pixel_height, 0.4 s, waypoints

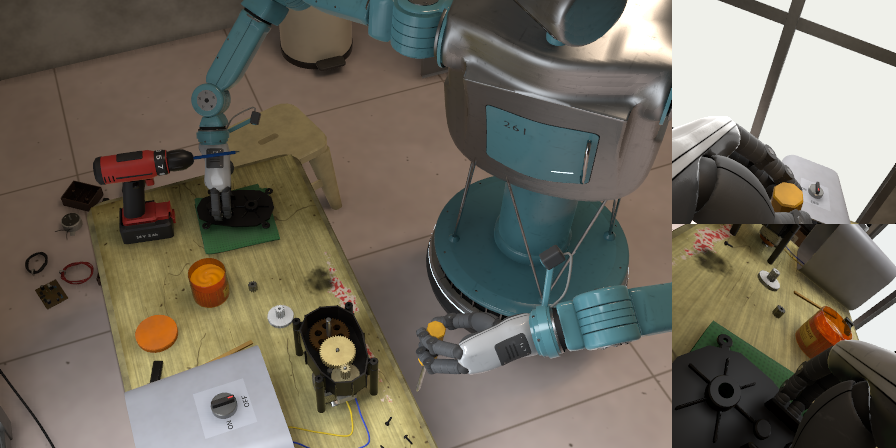R -263 1276 1194, 0 100 0, 0 0 -100, 42, tips 15 15 124, 21 72 125, 4 72 125. L 102 923 627, -66 49 58, 66 0 75, 14, tips 16 -31 123, 21 -58 125, 4 -63 124. Camera 1314, -2 75 66, 100 3 0

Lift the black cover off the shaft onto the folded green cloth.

R226207032500500500485t502528494i500483495m500492498 L431331391500500500486t501475490i499515494m501511495
